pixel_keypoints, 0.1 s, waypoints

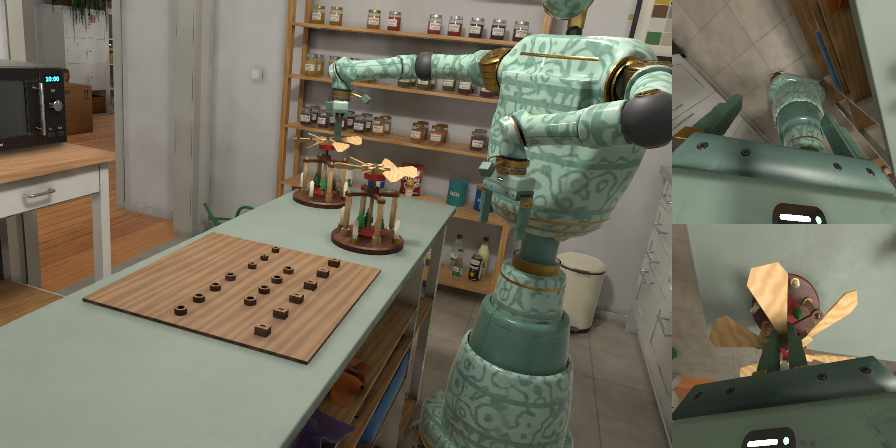R 3 -282 1828, -9 95 30, 3 31 -95, 11. L 363 4 1236, -9 95 31, -40 -31 86, 110. Base. Camera 504, 10 -95 -30

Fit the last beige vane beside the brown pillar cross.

R503316500500371498500372503 L672422500644488500682515500 B500501500
